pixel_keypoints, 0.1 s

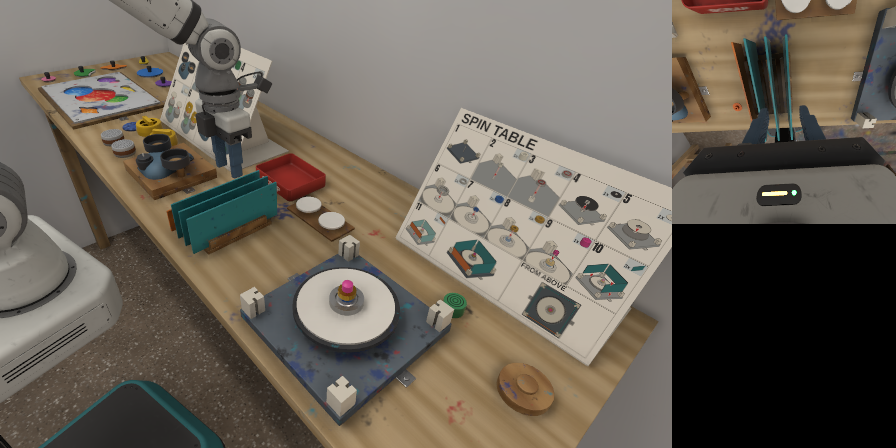R -209 -114 829, -4 80 60, 69 46 -56, 44. Base. Camera 1443, 4 -79 -61

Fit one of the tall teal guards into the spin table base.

R386327503384405503402424503 B500500500
